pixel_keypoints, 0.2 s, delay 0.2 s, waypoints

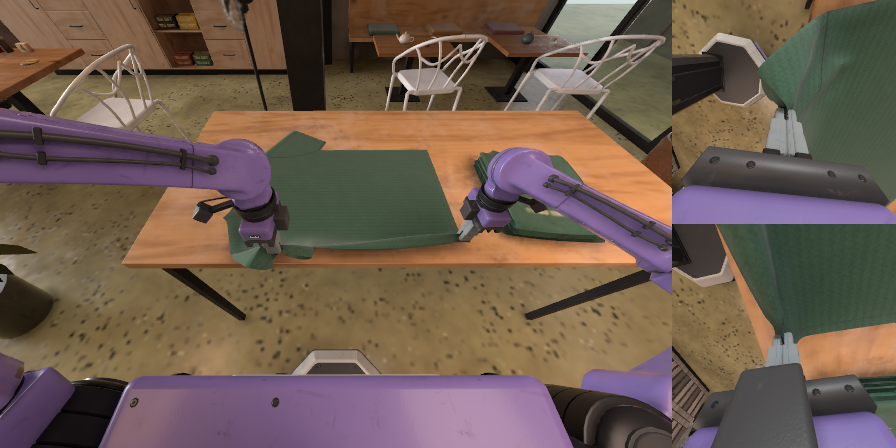R 336 27 580, 0 61 80, 0 -80 61, 3. L -133 47 482, 0 60 80, 0 -80 60, 3. Base. Head 0 54. Camera 541, 0 -58 -81

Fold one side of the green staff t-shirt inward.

R651451514628508506626501499 L424425520439487503438496510 B500500500 E498499
